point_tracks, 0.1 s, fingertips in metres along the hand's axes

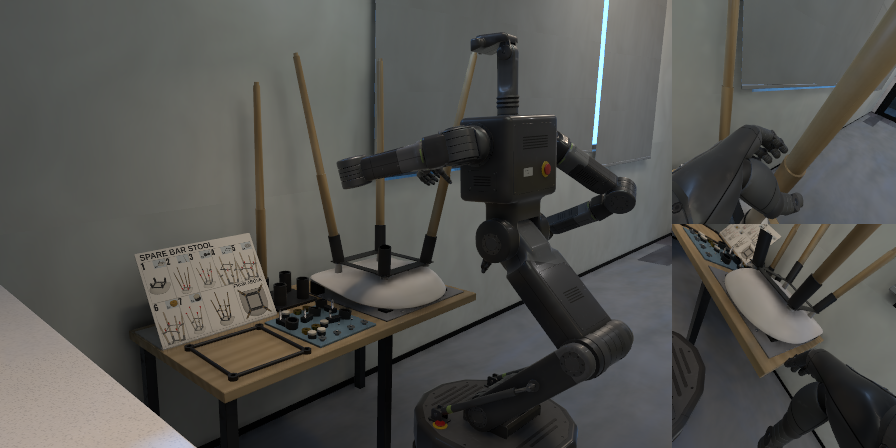R 615 187 2174, -16 95 25, -94 -23 25, 96, tips 15 -12 123, 21 106 124, 4 106 125, -13 107 122, -28 104 102. L 392 -166 2119, 68 56 47, 39 26 -88, 60, tips 15 -9 125, 21 -83 125, 4 -84 126, -13 -82 122, -28 -84 110. Base. Camera 1266, 0 -98 -21
0: (506.0, 242.6, 2.144)
1: (514.1, 276.5, 2.160)
2: (482.9, 268.9, 2.188)
3 thumb: (0.015, -0.012, 0.123)
4 index: (0.021, 0.106, 0.124)
5 middle: (0.004, 0.106, 0.125)
6 ring: (-0.013, 0.107, 0.122)
7 little: (-0.028, 0.104, 0.102)
10: (421.9, 157.6, 2.063)
11: (448.0, 179.8, 2.084)
12: (435.9, 175.7, 2.154)
13 thumb: (0.015, -0.009, 0.125)
14 index: (0.021, -0.083, 0.125)
15 middle: (0.004, -0.084, 0.126)
16 ring: (-0.013, -0.082, 0.122)
17 little: (-0.028, -0.084, 0.110)
base: (0.000, 0.000, 0.000)

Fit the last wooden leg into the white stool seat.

0: (505.9, 242.6, 2.144)
1: (514.1, 276.5, 2.160)
2: (482.9, 268.9, 2.188)
10: (421.7, 157.4, 2.062)
11: (447.7, 179.6, 2.084)
12: (435.8, 175.5, 2.153)
13 thumb: (0.015, -0.010, 0.124)
14 index: (0.022, -0.083, 0.125)
15 middle: (0.004, -0.084, 0.125)
16 ring: (-0.013, -0.083, 0.122)
17 little: (-0.028, -0.086, 0.109)
